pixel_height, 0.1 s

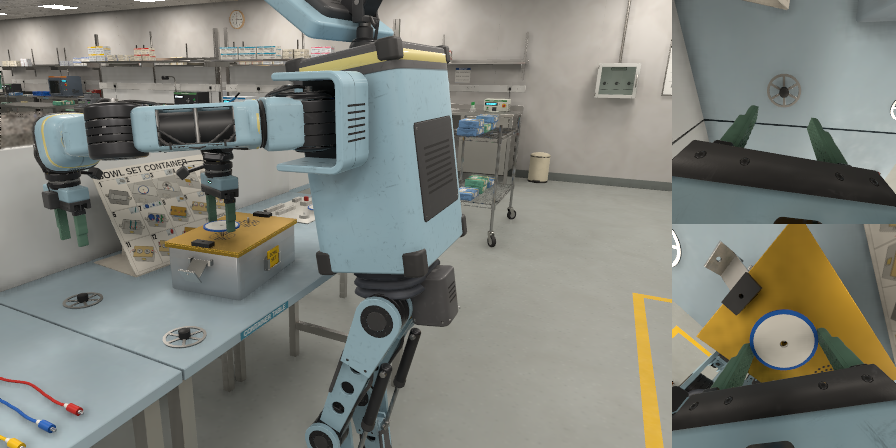R -284 350 1194, 0 100 0, -63 0 78, 89. L -593 352 1076, 1 100 2, 80 0 -59, 70. Base. Camera 510, 0 28 96, 100 -1 0

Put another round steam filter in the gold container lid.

R221228143501500501496 L073236158500500500501 B500500500
